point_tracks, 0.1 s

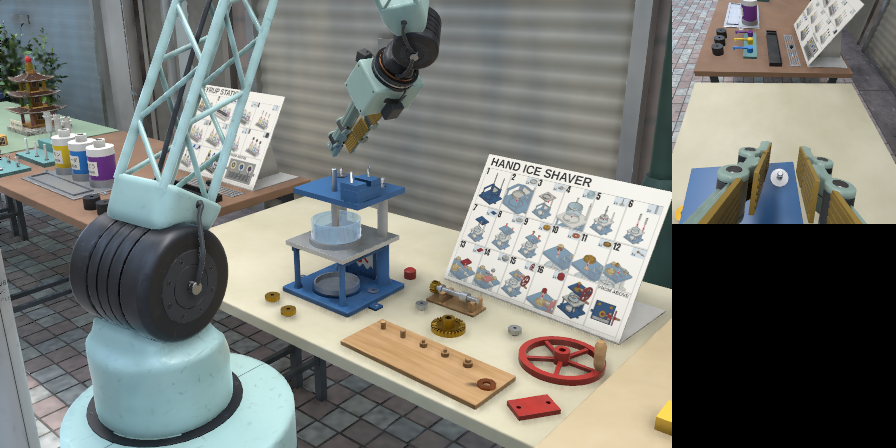R 18 -176 1550, -38 47 80, 83 -22 52, 33. Base. Camera 686, -3 -94 -35
0: (366.0, 108.8, 1.454)
1: (333.2, 143.9, 1.536)
2: (353.4, 139.9, 1.564)
base: (0.000, 0.000, 0.000)

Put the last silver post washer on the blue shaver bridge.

0: (373.9, 102.6, 1.433)
1: (339.6, 138.2, 1.514)
2: (359.8, 134.4, 1.542)
